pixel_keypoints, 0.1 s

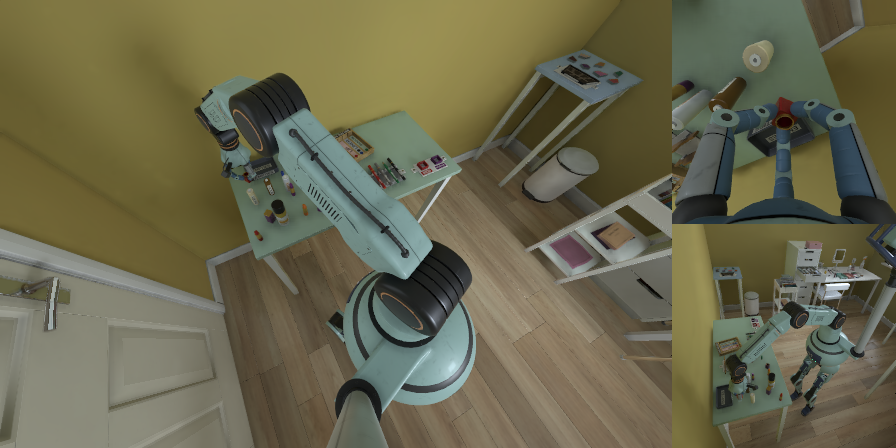R -334 -182 835, -2 45 90, -82 -52 25, 20, tips 0 -16 145, 16 8 146, -17 9 146. Base. Camera 744, 0 -47 -88

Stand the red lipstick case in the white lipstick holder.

R406378452419417465413411459t500514493i476491486m525488485
